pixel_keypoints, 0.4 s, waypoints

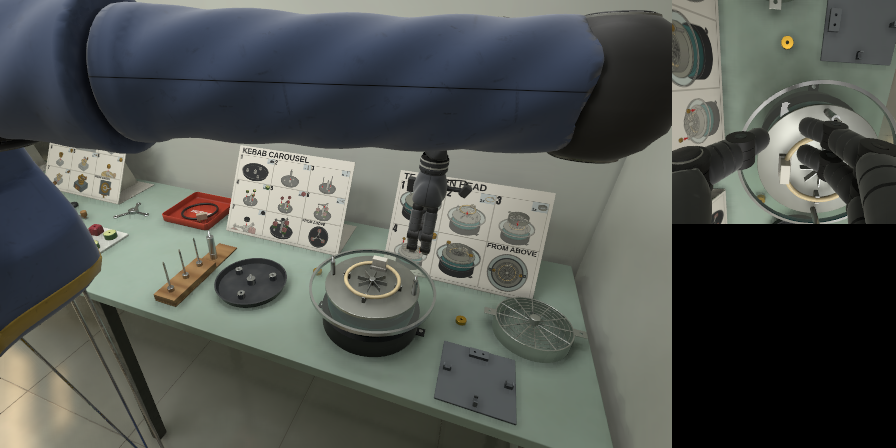R 202 38 896, -2 86 51, -36 47 -81, 28, tips 0 -26 176, 15 24 178, -15 25 178. Base. Camera 725, 0 -85 -53

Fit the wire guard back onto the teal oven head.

R671474456659533464658553456t500500500i500500500m500499500 B500500500
